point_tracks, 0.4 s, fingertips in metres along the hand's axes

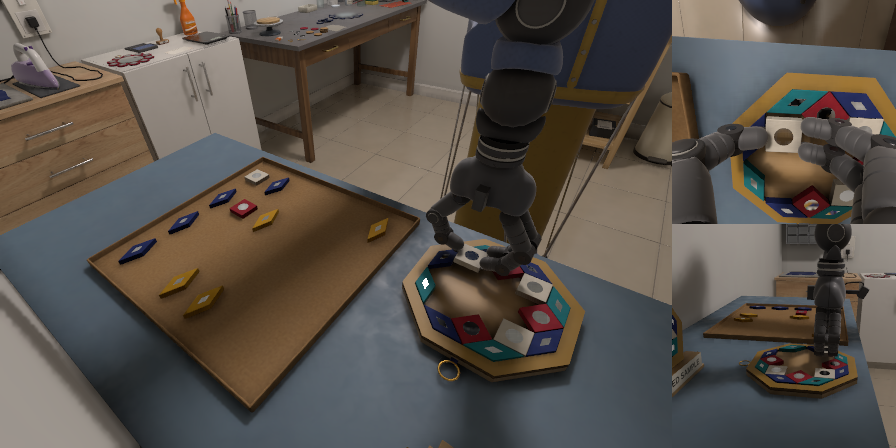R 222 50 588, 5 77 64, 79 36 -49, 33, tips 0 -29 159, 15 27 160, -15 27 160. Camera 461, -5 -76 -64
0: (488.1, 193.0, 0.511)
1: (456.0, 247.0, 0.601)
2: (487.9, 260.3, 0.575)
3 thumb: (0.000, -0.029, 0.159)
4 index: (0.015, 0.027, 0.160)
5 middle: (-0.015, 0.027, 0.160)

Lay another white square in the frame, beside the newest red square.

0: (486.6, 197.0, 0.516)
1: (459.1, 251.7, 0.602)
2: (482.0, 261.3, 0.583)
3 thumb: (0.000, -0.023, 0.157)
4 index: (0.015, 0.023, 0.158)
5 middle: (-0.015, 0.024, 0.159)
